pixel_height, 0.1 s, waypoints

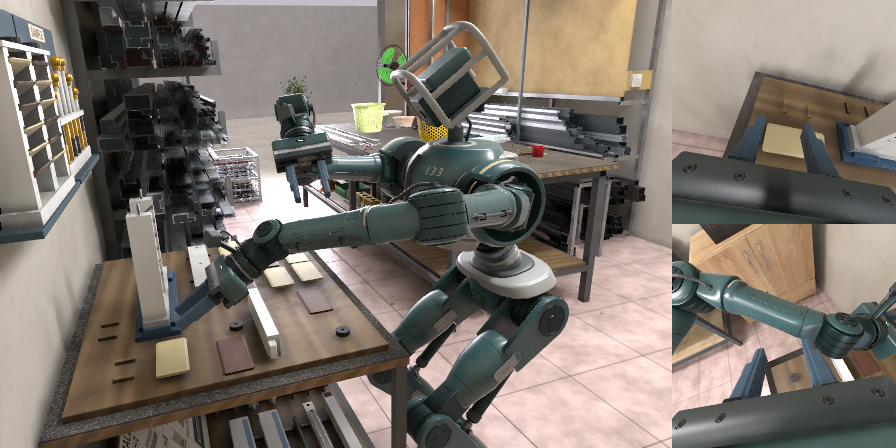R -52 216 888, 20 67 -71, -98 11 -16, 45. L -286 406 785, -79 56 -27, -32 -1 95, 45. Base. Camera 532, -1 30 95, 100 3 0

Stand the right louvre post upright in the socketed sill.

R303205287502497502500 L179318126500500500500 B500500500
